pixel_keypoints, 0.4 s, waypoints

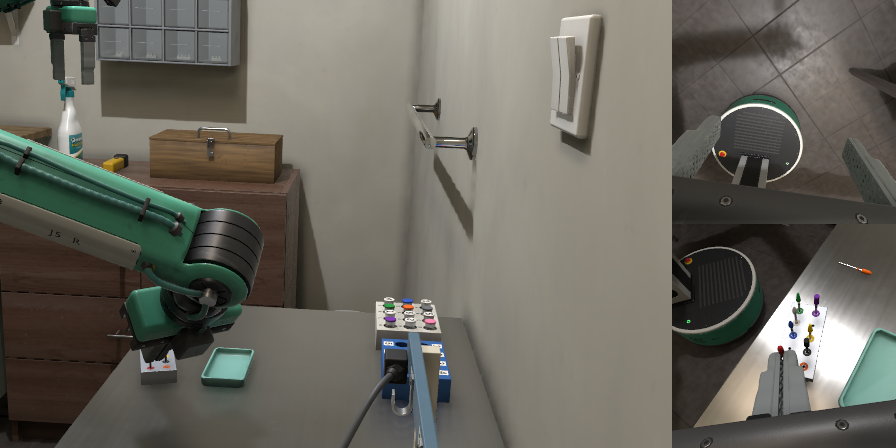R -204 142 869, -46 53 71, 80 -11 60, 1. L -478 -270 1403, -5 97 23, 68 20 -71, 110. Camera 392, 4 -97 -23

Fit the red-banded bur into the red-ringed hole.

R354618501312693502326689499 L236176500254281500223274500
